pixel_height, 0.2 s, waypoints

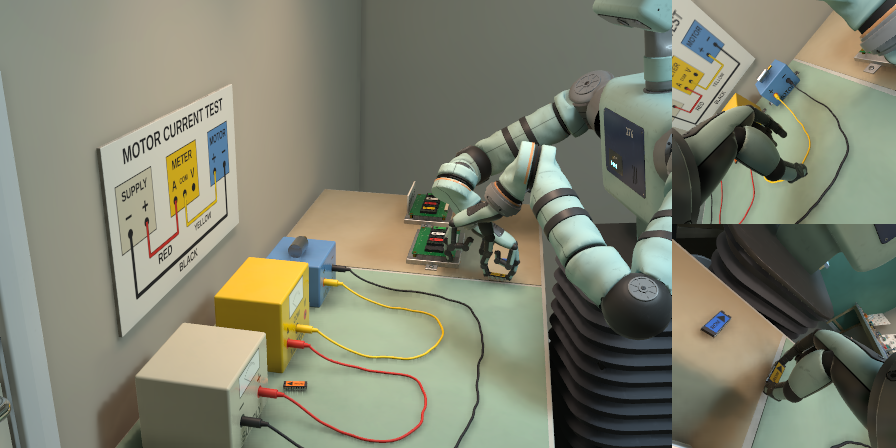R 324 618 1344, 0 100 0, 92 0 -40, 19, tips 13 17 105, 13 61 105, 5 37 54. L 229 517 1186, 0 100 0, 97 0 -26, 30, tips 13 -10 105, 13 -69 105, 5 -37 63. Base. Camera 638, 0 36 93, 100 0 0

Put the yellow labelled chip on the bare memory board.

R488252055499526500486t501509499i501492498m500501499 L466257121500500500501t500500500i500500500m500500500 B500500500
